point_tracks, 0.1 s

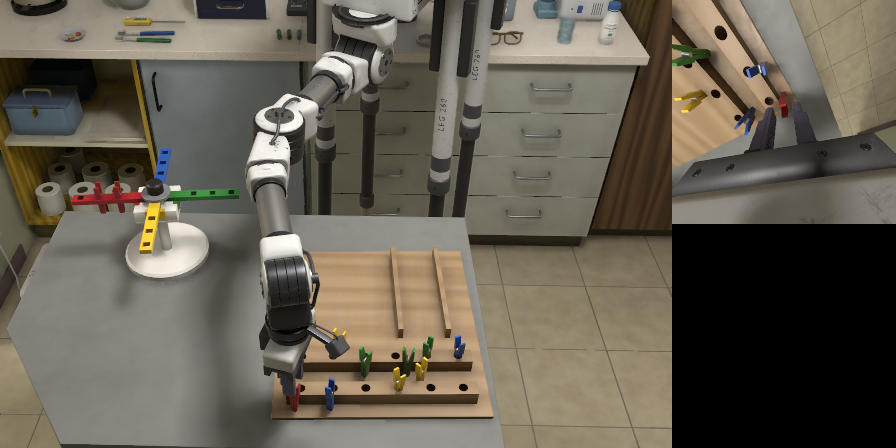R -69 251 1165, 0 76 65, -29 62 -73, 24. Base. Camera 1030, 0 -76 -64
0: (288.6, 329.7, 1.087)
1: (296.4, 368.7, 1.181)
2: (287.2, 390.2, 1.148)
base: (0.000, 0.000, 0.000)

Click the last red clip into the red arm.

0: (288.9, 336.2, 1.096)
1: (296.7, 374.2, 1.191)
2: (287.4, 395.7, 1.158)
